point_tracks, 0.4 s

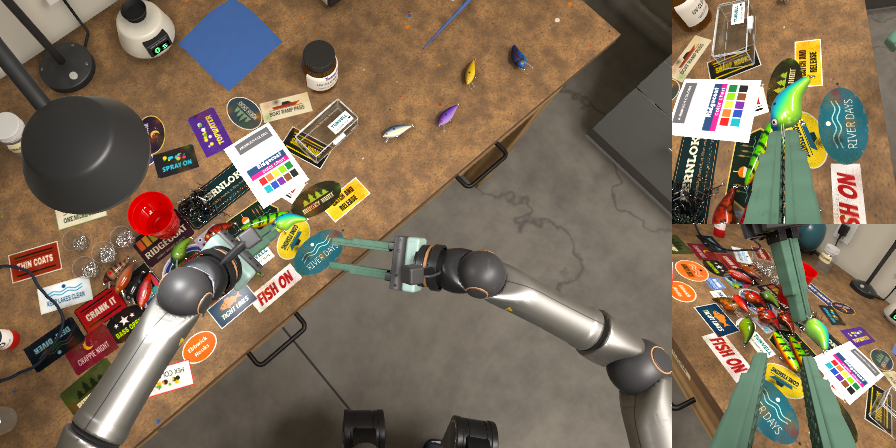R 5 48 867, -89 -10 44, 11 -99 -2, 28. L -112 16 894, 37 -32 87, 72 69 -5, 1. Camera 982, 0 -26 -97
0: (408.6, 262.7, 0.814)
1: (336.5, 267.2, 0.867)
2: (339.6, 237.9, 0.866)
10: (229.2, 259.9, 0.790)
11: (272.7, 236.7, 0.893)
12: (263.6, 227.9, 0.894)

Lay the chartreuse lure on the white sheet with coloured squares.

0: (454.0, 285.3, 0.769)
1: (373.4, 304.9, 0.823)
2: (379.9, 241.8, 0.820)
10: (225.3, 215.5, 0.830)
11: (259.9, 194.8, 0.938)
12: (249.8, 189.6, 0.939)
